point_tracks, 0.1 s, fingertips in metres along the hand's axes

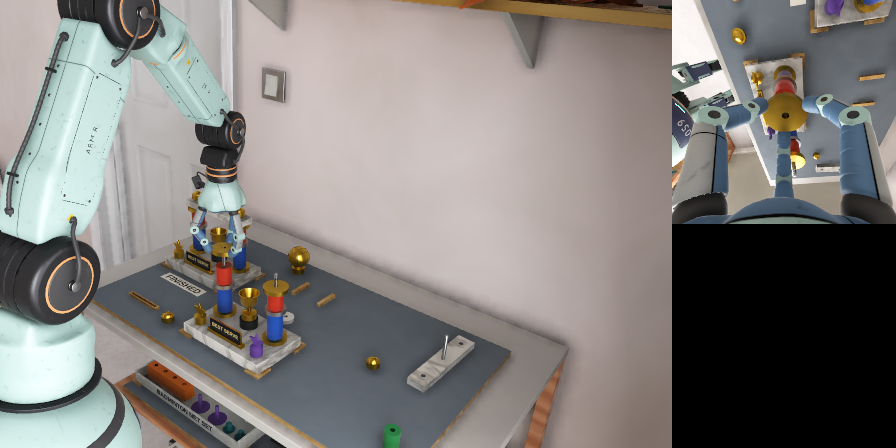R -236 45 1215, -6 91 41, 96 -5 26, 45, tips 0 -29 146, 28 16 147, -26 15 146. Base. Camera 754, 6 -91 -41
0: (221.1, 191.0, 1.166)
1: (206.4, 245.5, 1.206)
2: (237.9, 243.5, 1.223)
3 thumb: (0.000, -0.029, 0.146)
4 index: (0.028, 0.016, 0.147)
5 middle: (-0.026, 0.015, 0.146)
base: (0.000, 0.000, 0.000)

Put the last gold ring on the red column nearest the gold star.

0: (221.2, 197.7, 1.171)
1: (210.2, 251.4, 1.214)
2: (234.3, 249.9, 1.227)
3 thumb: (0.000, -0.024, 0.145)
4 index: (0.021, 0.012, 0.145)
5 middle: (-0.020, 0.012, 0.144)
